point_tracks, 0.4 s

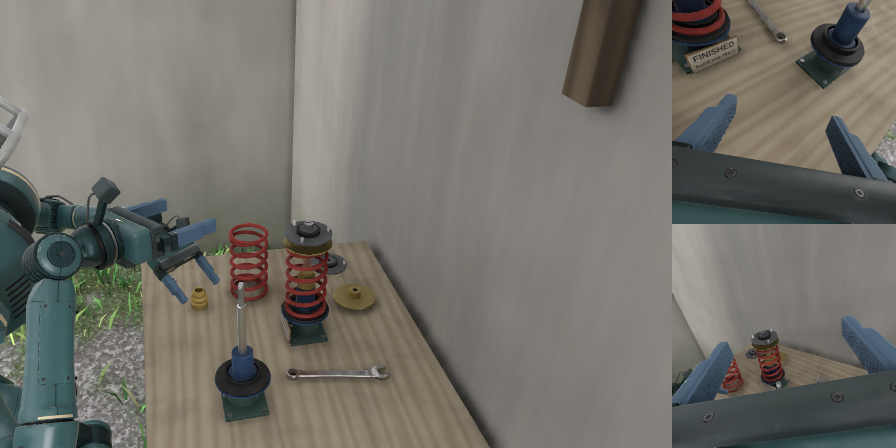R -235 -12 982, 64 -28 71, 76 26 -59, 110. L -317 148 1477, 63 77 -12, -57 36 -74, 91. Base. Camera 1005, 6 -87 -49
0: (111.8, 238.4, 0.896)
1: (156.2, 204.6, 1.020)
2: (209.0, 226.3, 0.943)
10: (166.6, 247.1, 1.491)
11: (179.7, 297.9, 1.436)
12: (214.9, 277.1, 1.517)
base: (0.000, 0.000, 0.000)

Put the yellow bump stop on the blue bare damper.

10: (160.5, 232.0, 1.570)
11: (172.8, 279.5, 1.515)
12: (206.6, 260.7, 1.597)
